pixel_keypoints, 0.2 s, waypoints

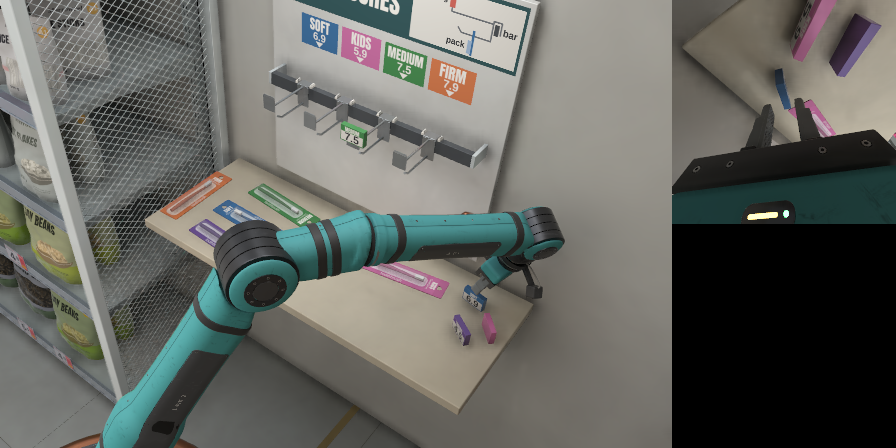R 320 131 1463, -28 51 82, -76 40 -51, 30. Camera 1111, 4 -76 -65

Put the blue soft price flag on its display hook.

R665563519647593518632607518
